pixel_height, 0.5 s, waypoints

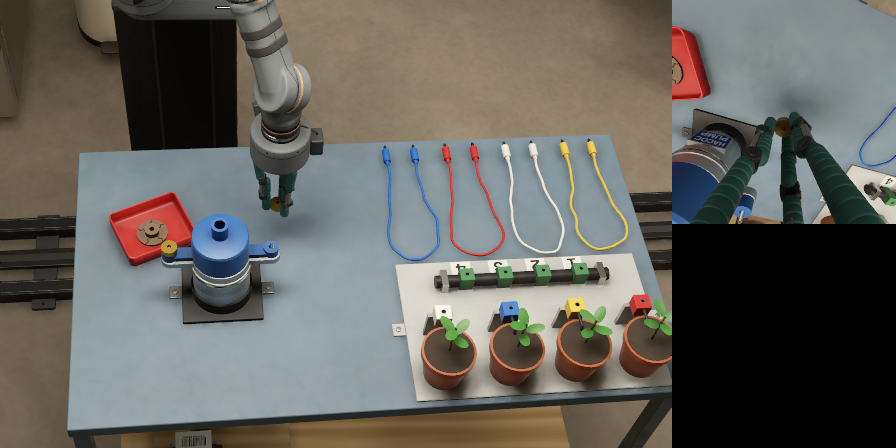R 5 1543 1152, 0 100 -1, 39 0 92, 24. Camera 1634, 6 81 58, 100 -7 0

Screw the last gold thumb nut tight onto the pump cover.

R274205177500389501493
